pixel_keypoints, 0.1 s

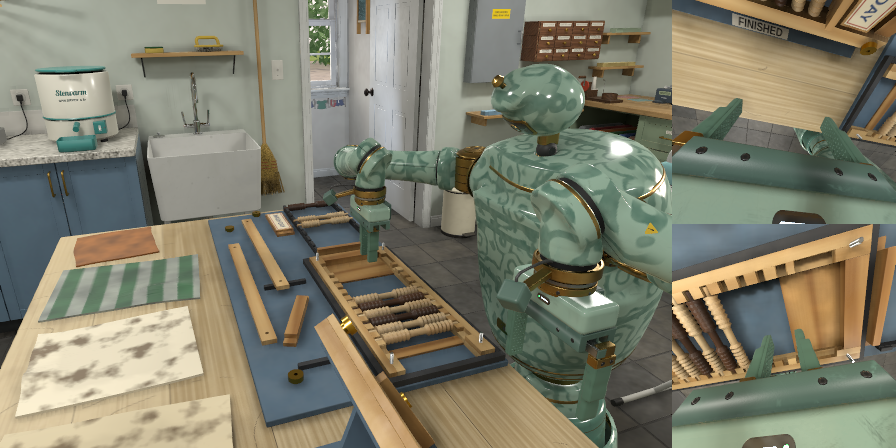R 72 64 1086, 1 93 36, -33 -34 88, 30. L 250 177 582, 1 93 37, -33 -35 88, 110. Base. Camera 1420, -1 -93 -37

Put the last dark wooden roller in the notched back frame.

R524455543528534543519522541 L725588500674675500752777500 B500500500
